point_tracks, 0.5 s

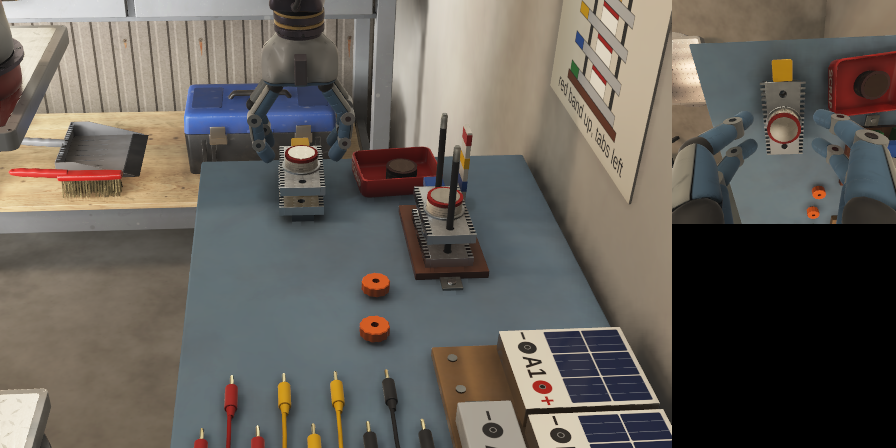R -44 -101 1142, -1 84 54, 100 -3 5, 66, tips 18 -41 147, 18 41 146, -18 41 146, -18 -41 146. Camera 1455, 1 -84 -54
0: (298.7, 53.8, 1.077)
1: (266.1, 143.9, 1.140)
2: (334.3, 142.4, 1.144)
3: (0.018, -0.041, 0.147)
4: (0.018, 0.041, 0.146)
5: (-0.018, 0.041, 0.146)
6: (-0.018, -0.041, 0.146)

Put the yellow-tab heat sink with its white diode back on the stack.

0: (298.8, 80.1, 1.096)
1: (266.8, 167.4, 1.158)
2: (333.8, 165.8, 1.163)
5: (-0.018, 0.042, 0.146)
6: (-0.018, -0.042, 0.146)
